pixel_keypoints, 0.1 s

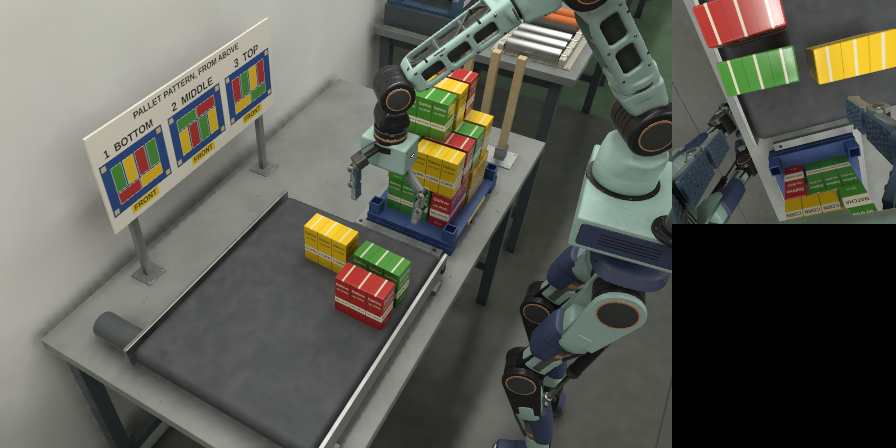R 103 -36 1294, 0 72 70, -85 -36 38, 128. Base. Camera 1065, 0 -73 -69

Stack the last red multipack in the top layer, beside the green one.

R542444485572531486509492486 B500500500
